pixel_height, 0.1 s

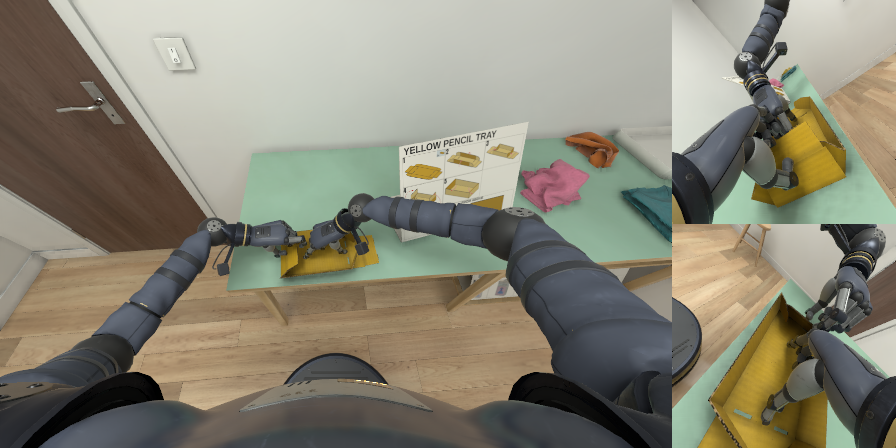R -37 665 353, -1 100 1, -99 -1 -14, 76, tips 15 -17 120, 15 105 124, 6 44 74, -10 40 66, -21 39 60. L -121 625 344, 48 87 7, -87 49 -12, 28, tips 16 -18 106, 16 -78 108, 6 -44 75, -10 -40 66, -22 -39 60. Base. Head 0 55. Camera 675, 0 82 58, 100 0 0

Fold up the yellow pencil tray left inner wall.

R325255000500500495485t500500501i501492503m500500499r500500500l500500500 L287249058498500509512t499510508i499495506m500500500r500500500l500500500 B500500500 E499500
